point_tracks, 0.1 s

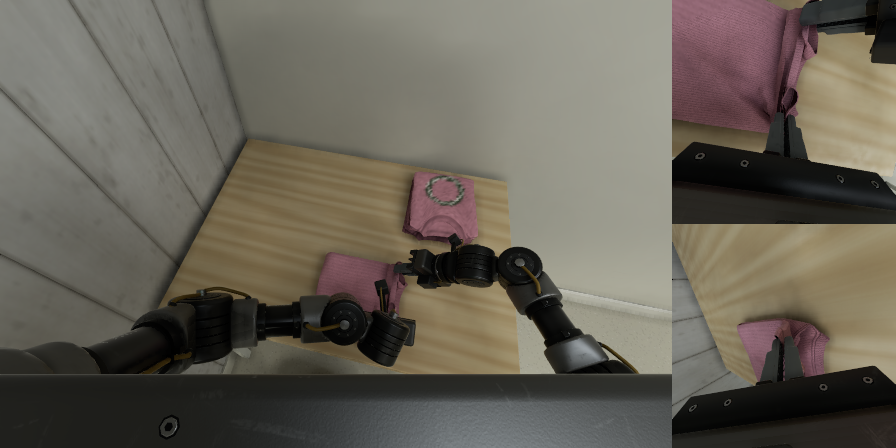R 167 119 826, -58 15 80, 75 49 45, 4. L 127 232 753, 22 17 96, 97 11 -24, 3. Base. Head 0 58. Camera 827, 0 -53 -85
0: (438.3, 267.1, 0.730)
1: (396.3, 267.0, 0.820)
2: (402.4, 271.0, 0.831)
10: (385.5, 328.4, 0.638)
11: (393.7, 321.8, 0.750)
12: (383.8, 319.9, 0.756)
base: (0.000, 0.000, 0.000)
head: (-0.001, 1.012)

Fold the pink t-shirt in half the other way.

0: (439.0, 268.2, 0.735)
1: (397.0, 267.9, 0.824)
2: (402.2, 271.3, 0.834)
10: (386.8, 330.0, 0.641)
11: (393.2, 322.7, 0.755)
12: (384.8, 321.1, 0.759)
